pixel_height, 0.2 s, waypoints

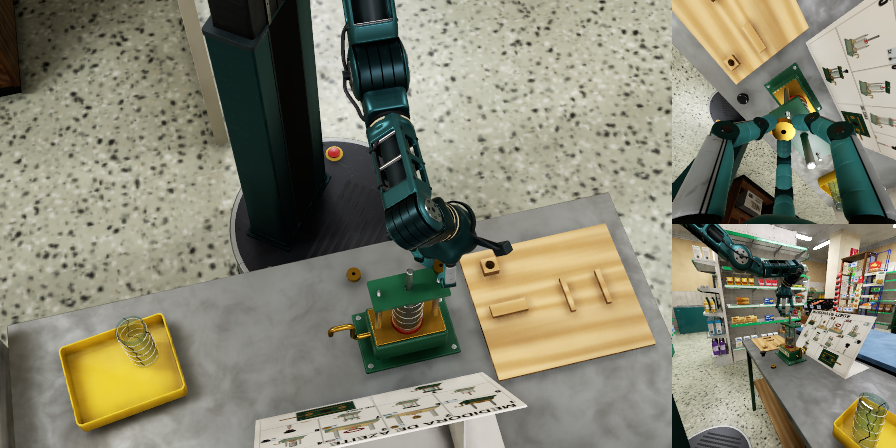R 120 1414 695, 0 100 0, -78 0 -63, 21, tips 0 -18 152, 17 10 152, -17 10 152. Base. Camera 1668, -3 88 48, 100 4 0

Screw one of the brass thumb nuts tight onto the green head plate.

R439270242500483500485t500513494i484491492m516491492 B500500500
